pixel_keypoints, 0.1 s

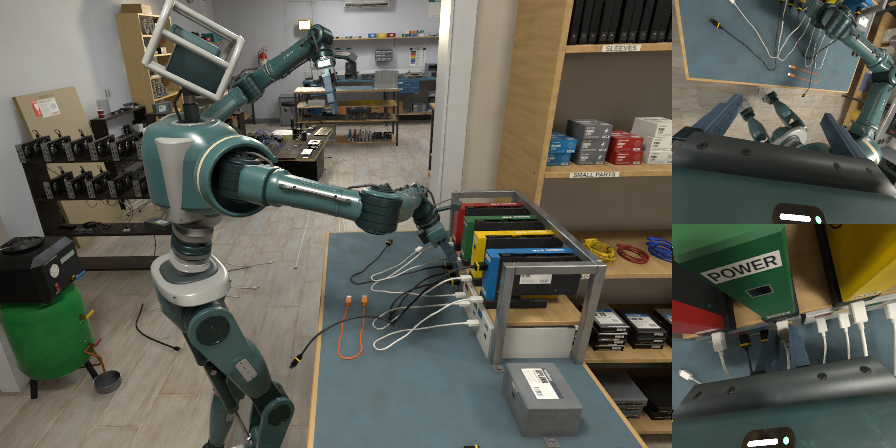R 321 87 1215, 57 76 32, -1 40 -92, 15. L -8 -355 1307, 19 98 -3, -10 -1 -99, 110. Base. Camera 1514, -3 -92 -39

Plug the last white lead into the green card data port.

R596497500617543494619548505 L490263500495312500499330500 B500500500
